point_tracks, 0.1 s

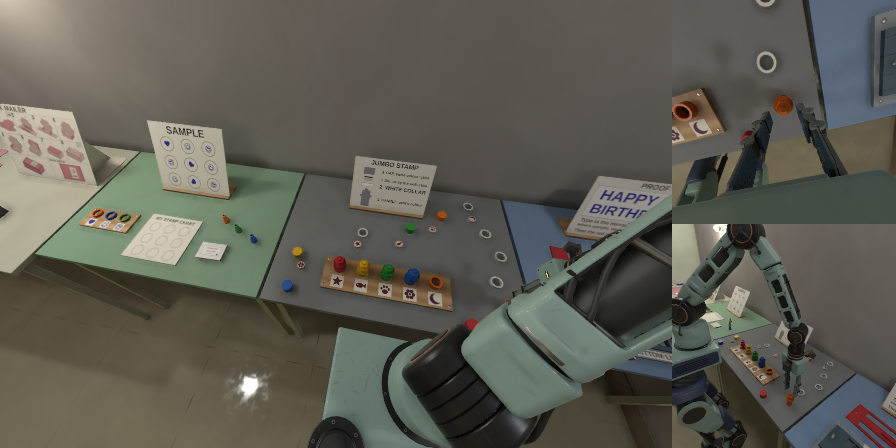R 535 213 669, 0 58 81, 98 16 -11, 44. Base. Camera 772, 0 -58 -81
0: (558.0, 282.6, 0.572)
1: (513.1, 296.5, 0.673)
2: (537.4, 300.9, 0.666)
base: (0.000, 0.000, 0.000)

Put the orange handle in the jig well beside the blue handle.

0: (556.5, 283.0, 0.573)
1: (512.3, 296.8, 0.675)
2: (536.6, 301.1, 0.667)
